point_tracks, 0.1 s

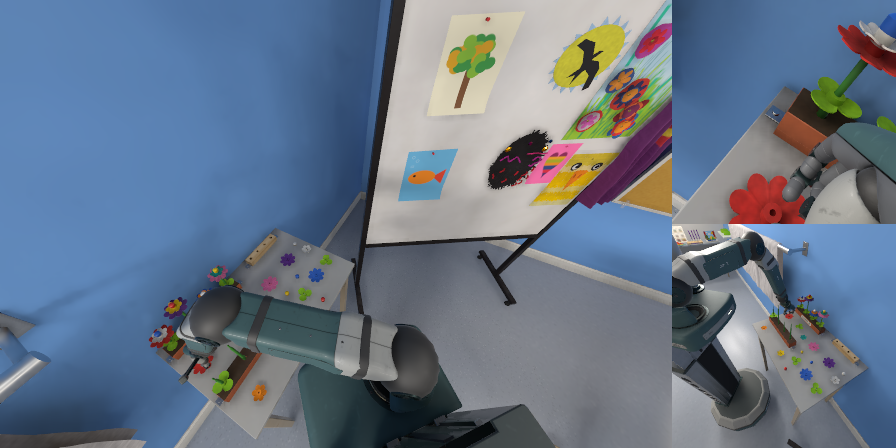R -483 496 805, 2 84 55, -86 -26 43, 12, tips 17 28 106, 17 66 108, 7 43 74. Base. Camera 961, 0 -67 -74
0: (187.9, 343.0, 0.739)
1: (203.3, 363.4, 0.798)
2: (197.9, 358.8, 0.812)
3: (0.017, 0.028, 0.106)
4: (0.017, 0.066, 0.108)
5: (0.007, 0.043, 0.074)
base: (0.000, 0.000, 0.000)

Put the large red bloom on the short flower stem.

0: (188.2, 343.1, 0.741)
1: (203.3, 363.5, 0.801)
2: (197.9, 358.8, 0.814)
3: (0.017, 0.028, 0.107)
5: (0.007, 0.044, 0.073)
